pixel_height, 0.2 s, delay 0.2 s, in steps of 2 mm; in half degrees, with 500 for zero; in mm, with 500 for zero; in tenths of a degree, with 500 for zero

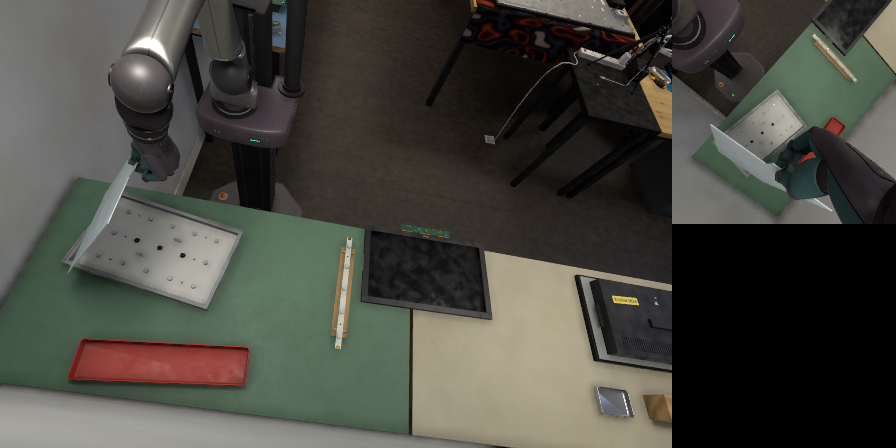R -297 596 417, -76 64 5, 64 76 -3, 0, tips 15 43 123, 22 54 123, 6 55 123, -10 43 56, -22 41 51. Base. Camera 1922, 15 87 46, 99 -16 0

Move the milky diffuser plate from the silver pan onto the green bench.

R179167662500457500500t509546465i498480490m499479487r500499500l500500500 B500500500
